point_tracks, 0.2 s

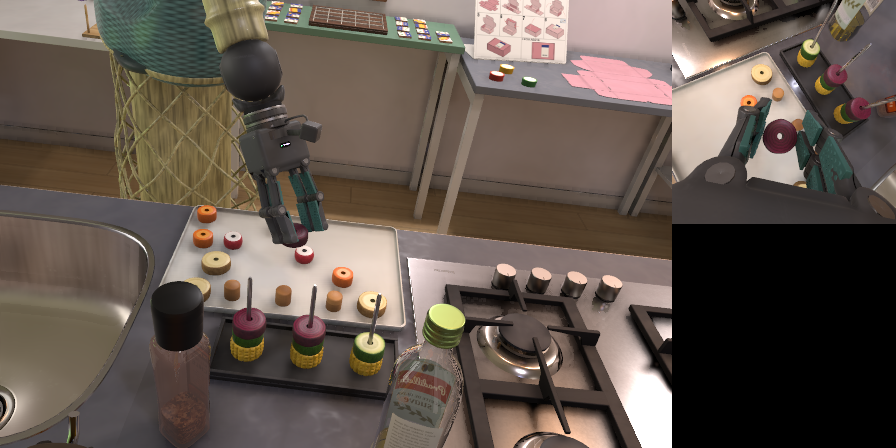R -56 2 835, 28 95 14, -74 30 -60, 44. Base. Camera 592, 11 -82 -56
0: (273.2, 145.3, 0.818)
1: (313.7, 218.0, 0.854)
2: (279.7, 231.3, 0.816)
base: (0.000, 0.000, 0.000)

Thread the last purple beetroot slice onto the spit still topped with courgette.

0: (290.3, 150.6, 0.776)
1: (332.2, 226.7, 0.811)
2: (298.6, 241.0, 0.773)
